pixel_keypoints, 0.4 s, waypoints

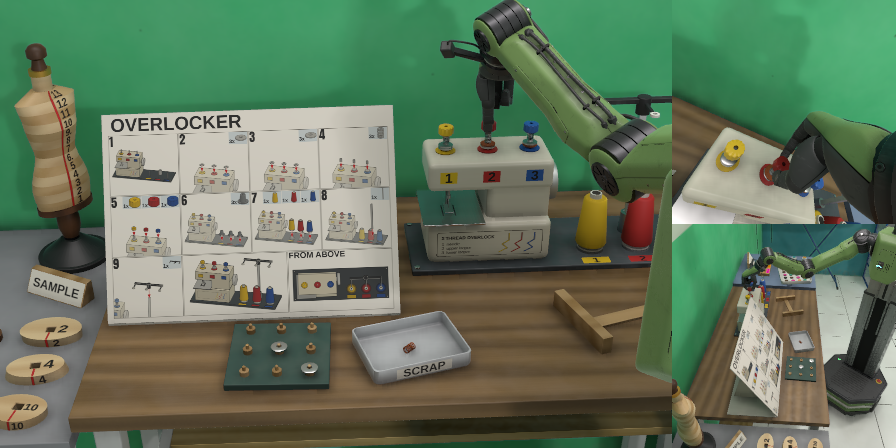R 258 -172 1549, 3 87 48, 18 -48 86, 9, tips 15 30 124, 15 65 125, 6 44 71, -10 40 63. Base. Camera 856, -3 -87 -48

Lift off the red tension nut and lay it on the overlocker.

R654241499650347501651340496t501511497i501490497m500500496r500500496
